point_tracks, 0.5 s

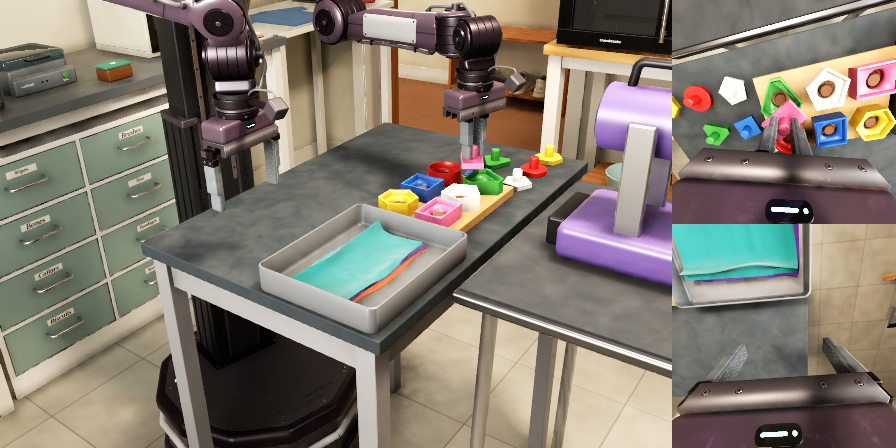R -138 -55 1088, 5 89 45, -61 38 -69, 110. L 253 -136 1298, 5 89 46, -82 29 -48, 17. Base. Camera 570, -5 -89 -45
0: (237.2, 113.2, 1.034)
1: (273.9, 173.7, 1.133)
2: (215.2, 202.8, 1.044)
10: (474.1, 86.1, 1.244)
11: (464.2, 152.0, 1.289)
12: (478.9, 147.1, 1.307)
base: (0.000, 0.000, 0.000)

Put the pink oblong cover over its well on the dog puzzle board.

0: (237.1, 113.3, 1.034)
1: (273.9, 173.7, 1.133)
2: (215.1, 202.9, 1.044)
10: (456.7, 100.1, 1.180)
11: (445.4, 167.9, 1.229)
12: (463.4, 164.9, 1.238)
